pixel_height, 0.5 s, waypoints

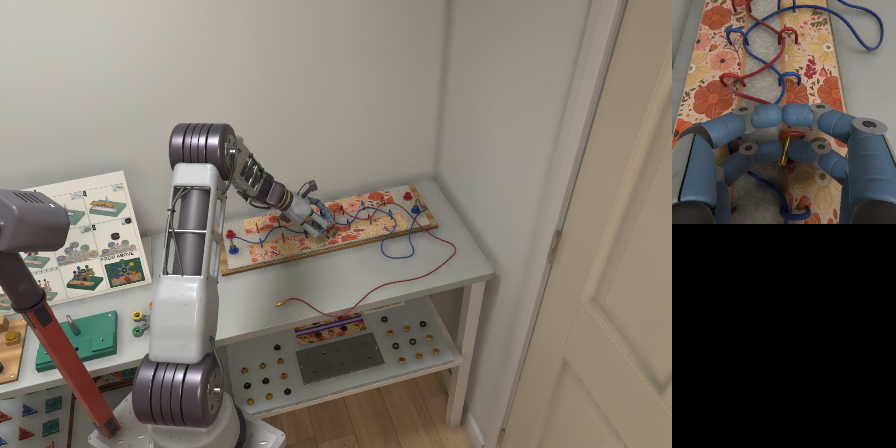R -76 1043 1181, 69 70 17, 26 -1 -97, 0, tips 18 -8 130, 18 6 130, -18 10 131, -18 -9 131. Camera 1082, -3 66 75, 100 5 0

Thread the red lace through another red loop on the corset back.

R317225045500500500501t500501499i500499499m500496498r500504498
